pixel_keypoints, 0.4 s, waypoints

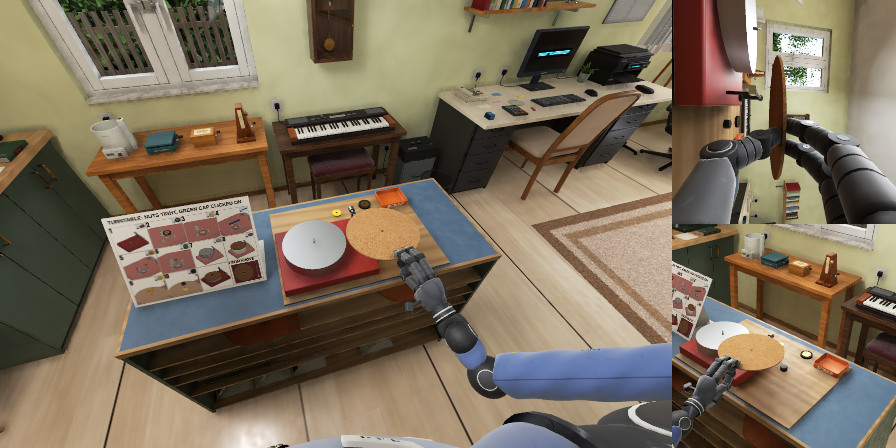R 200 94 818, -44 -74 51, 6 -59 -80, 0, tips 0 -13 175, 15 7 177, -15 7 177. Base. Head -7 46. Camera 1681, 0 -70 -72

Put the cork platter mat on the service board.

R622596511594548510596543510t500524487i500480490m500479490 B500500500
